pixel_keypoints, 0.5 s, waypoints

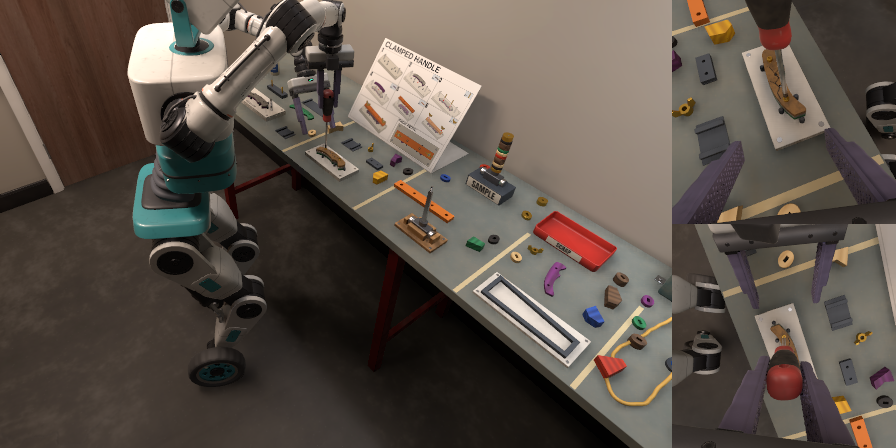R -24 -364 1356, -5 72 69, 97 -12 19, 33. L -58 -320 1502, 22 95 21, -89 28 -35, 90. Base. Camera 889, 5 -72 -70

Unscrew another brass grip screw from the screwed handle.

R493263503488321503493318503 L474301500 B500500500
